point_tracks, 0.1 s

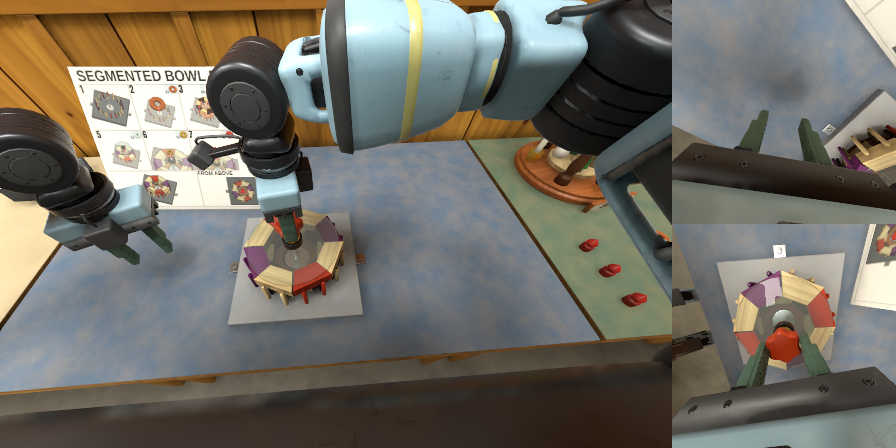R -78 -3 396, 0 61 80, -24 -77 59, 44. L -329 48 424, 0 60 80, 90 -35 26, 43. Base. Head -4 53. Camera 457, 0 -61 -80
0: (272.9, 162.5, 0.301)
1: (290.1, 236.8, 0.377)
2: (285.3, 207.0, 0.415)
10: (93.9, 204.9, 0.328)
11: (167.8, 243.3, 0.432)
12: (128.4, 256.9, 0.415)
base: (0.000, 0.000, 0.000)
head: (-0.070, 0.920)

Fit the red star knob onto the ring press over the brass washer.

0: (273.2, 161.0, 0.299)
1: (289.8, 233.5, 0.379)
2: (286.0, 208.1, 0.411)
10: (94.1, 205.0, 0.328)
11: (168.0, 243.3, 0.432)
12: (128.6, 257.0, 0.415)
head: (-0.067, 0.919)
